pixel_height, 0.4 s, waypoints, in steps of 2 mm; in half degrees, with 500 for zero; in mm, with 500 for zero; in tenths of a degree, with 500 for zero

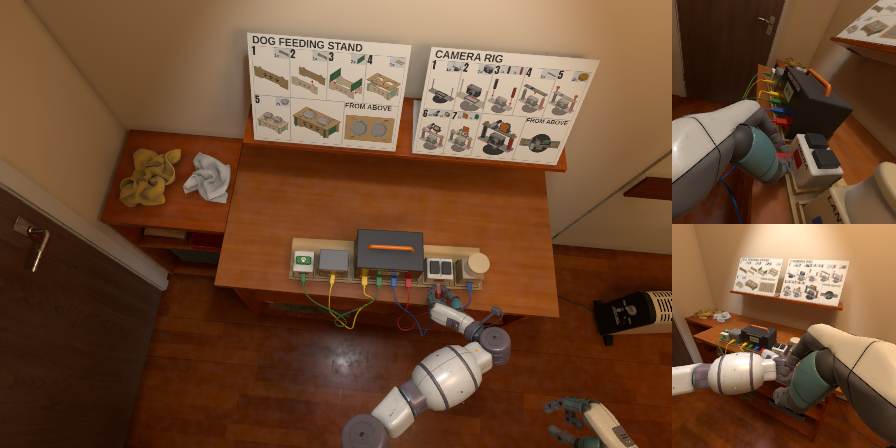R 510 1087 -43, -50 86 10, -6 -15 99, 11, tips 21 36 153, 23 80 155, 9 55 93. L 345 1370 328, 2 61 79, 100 -3 0, 0, tips 23 -45 152, 24 -73 154, 9 -56 79. Base. Camera 2181, 1 93 38, 100 -1 0

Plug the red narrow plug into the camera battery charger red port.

R553419547500500500501t500500500i500500500m500500500 L438289406t504473489i506528488m500500500 B500500500
